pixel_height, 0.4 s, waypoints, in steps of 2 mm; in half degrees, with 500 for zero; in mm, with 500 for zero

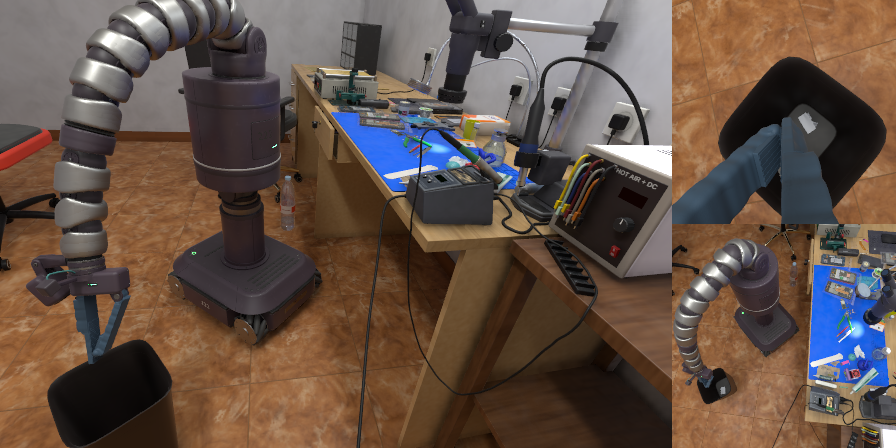R -457 657 485, 12 90 -42, -99 9 -8, 0. Camera 1072, 4 51 86, 100 -8 0

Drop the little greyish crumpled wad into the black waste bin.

R079368194499511510500
